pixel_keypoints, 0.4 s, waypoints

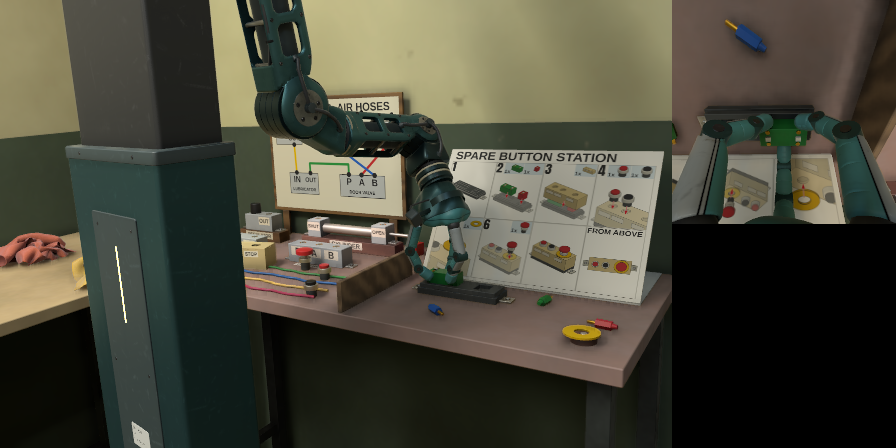R 186 84 1122, 7 97 25, -41 -20 89, 33, tips 0 -24 151, 20 12 151, -24 14 152. Base. Camera 366, -6 -98 -21

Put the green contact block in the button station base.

R602471500614577498595563502t500498500i503501500m498502500 B500500500
